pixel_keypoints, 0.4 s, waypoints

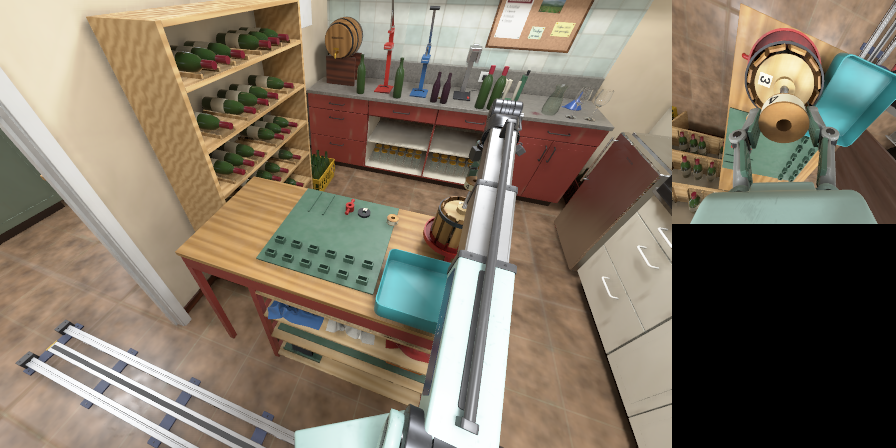R 456 -134 888, 1 72 69, 4 69 -72, 56. Base. Camera 828, 0 -73 -69

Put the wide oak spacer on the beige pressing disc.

R643413547627449537634467548 B500500500
